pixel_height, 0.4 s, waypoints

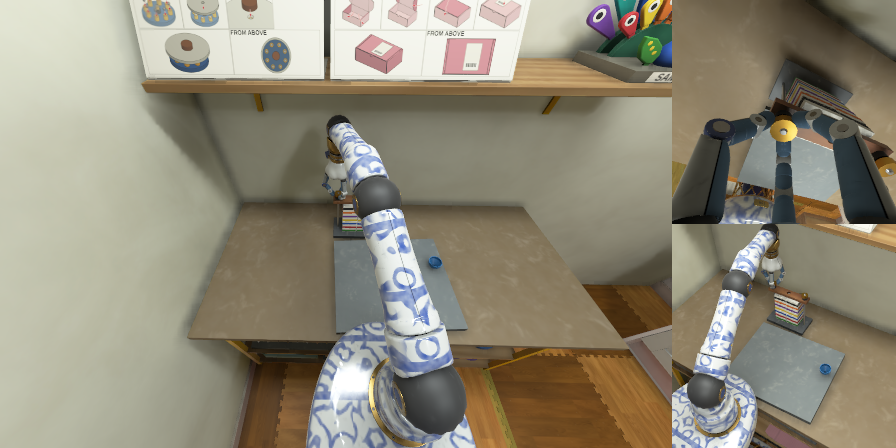R 9 565 652, 0 100 0, 100 0 -9, 23, tips 0 -20 146, 16 9 146, -18 10 147. Base. Camera 776, 0 75 66, 100 0 0

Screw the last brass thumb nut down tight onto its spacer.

R337192212501596500485t500503499i496499499m504497498 B500500500
